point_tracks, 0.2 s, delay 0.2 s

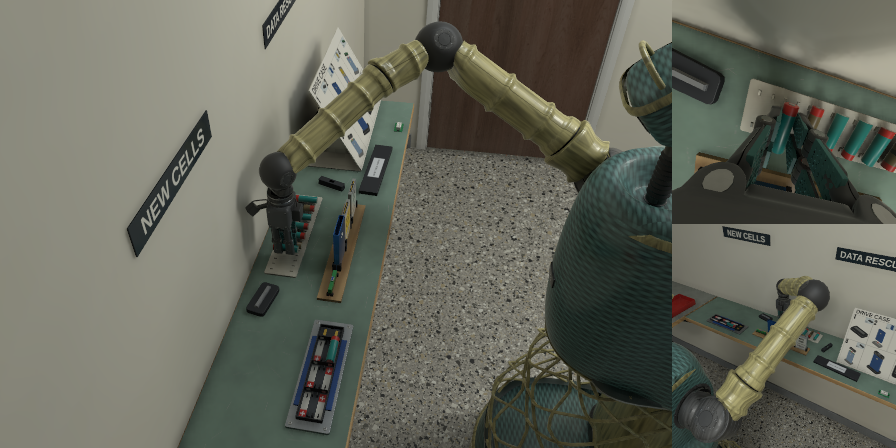R -128 51 1564, 2 75 67, 18 -66 73, 17. Base. Camera 1981, -2 -75 -67
0: (280.8, 206.9, 1.484)
1: (282.7, 248.0, 1.550)
2: (286.2, 238.0, 1.577)
base: (0.000, 0.000, 0.000)

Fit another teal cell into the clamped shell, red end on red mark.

0: (284.0, 208.6, 1.429)
1: (287.3, 250.3, 1.497)
2: (287.3, 242.4, 1.518)
